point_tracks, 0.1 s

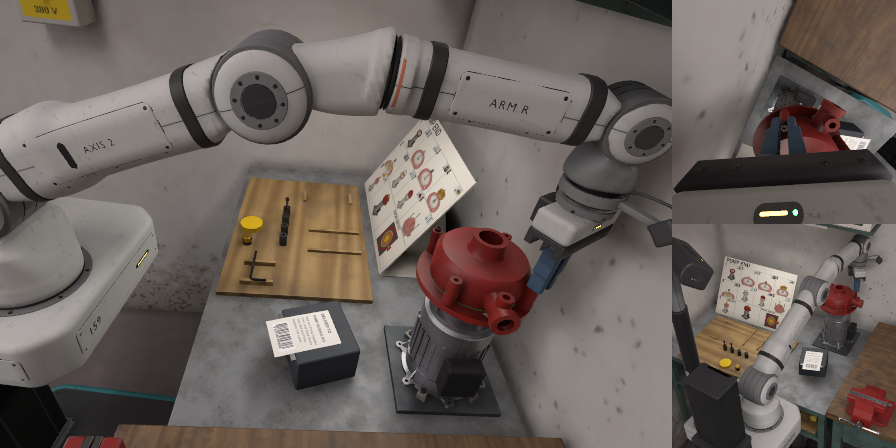R 277 76 548, -10 81 58, -83 25 -50, 9. Base. Camera 637, 11 -81 -58
0: (582.0, 205.6, 0.478)
1: (547.4, 276.4, 0.555)
2: (534.8, 283.3, 0.541)
base: (0.000, 0.000, 0.000)

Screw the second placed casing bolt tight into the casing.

0: (581.9, 206.2, 0.478)
1: (553.0, 277.8, 0.555)
2: (528.3, 283.6, 0.539)
